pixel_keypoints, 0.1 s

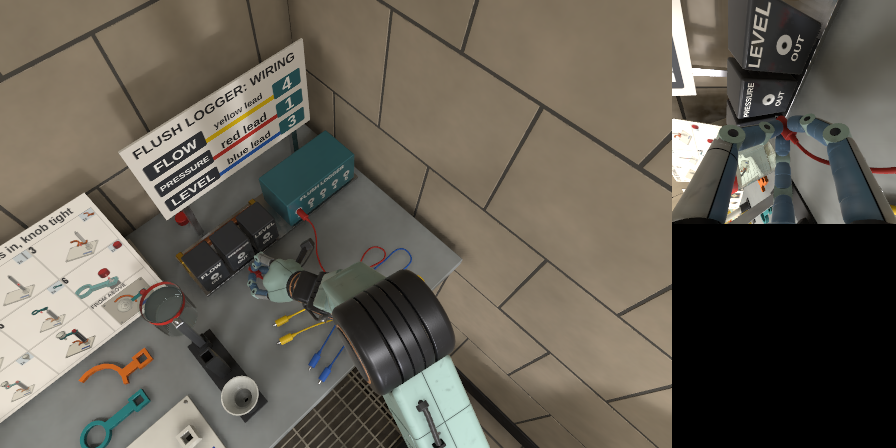R -176 107 998, -67 -10 74, 29 88 38, 9, tips 0 -10 144, 14 5 146, -12 5 146. Base. Camera 995, -1 -48 -88

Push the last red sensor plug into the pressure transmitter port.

R447582507416559509419571505t500501499i490498496m510499496 B500500500
